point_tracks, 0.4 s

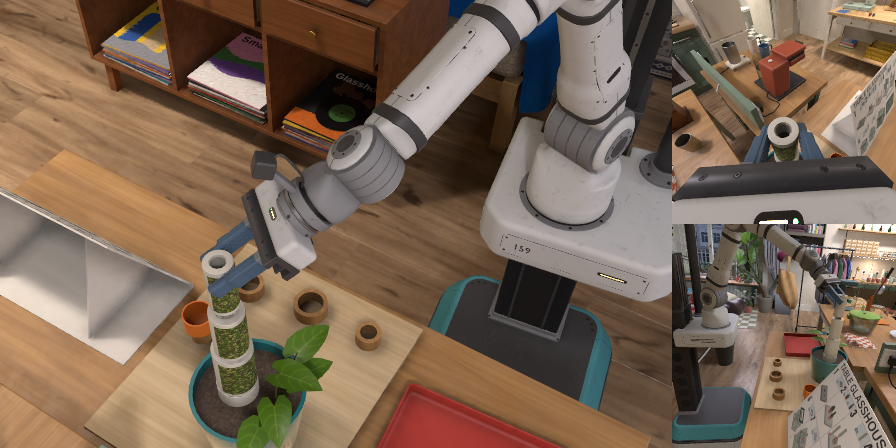R -143 58 939, -79 56 26, -30 -72 63, 37. Camera 1135, 1 -66 -75
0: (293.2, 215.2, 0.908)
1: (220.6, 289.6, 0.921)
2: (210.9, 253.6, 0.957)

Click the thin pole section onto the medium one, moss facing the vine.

0: (292.2, 225.5, 0.921)
1: (218.7, 287.5, 0.948)
2: (215.2, 274.7, 0.960)
